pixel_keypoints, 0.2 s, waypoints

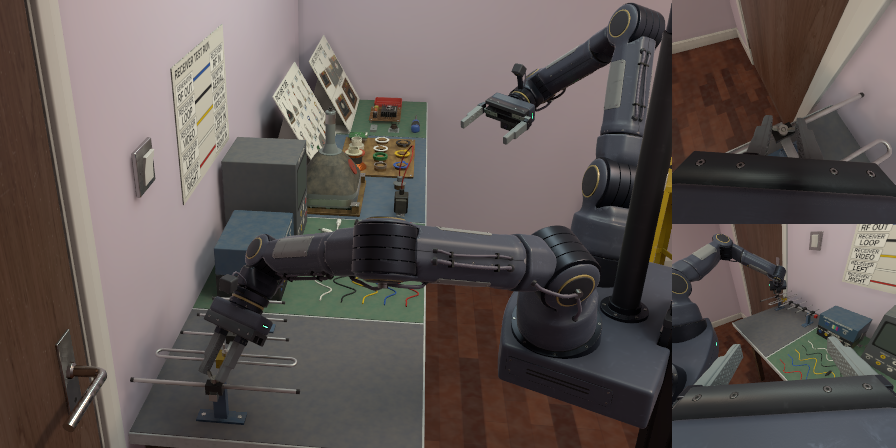R 352 -220 1789, -69 55 -47, -71 -38 60, 110. L -214 258 1340, -42 89 -19, -81 -27 52, 29. Base. Camera 958, 1 -89 -45

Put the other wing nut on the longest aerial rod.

R678323500 L412628496375714495382721505
